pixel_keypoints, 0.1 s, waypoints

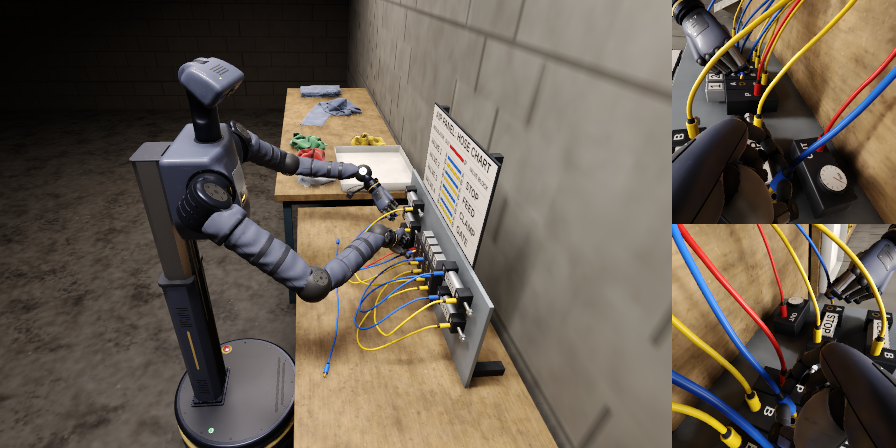R 261 107 1386, 75 56 35, -7 -45 89, 2, tips 17 34 106, 19 58 108, 7 45 62, -10 44 56, -23 42 51. L 241 -29 1607, 68 59 44, -7 -54 84, 2, tips 17 -34 106, 19 -58 108, 6 -45 62, -11 -44 55, -23 -42 51. Base. Camera 989, 1 -84 -54

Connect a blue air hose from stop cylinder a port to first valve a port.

R551515501575546504574543497t501511494i501489494m500499500r500500499l500500500 L542463500559488499560490506t501491495i501510495m500500500r500500500l500500500 B500500500
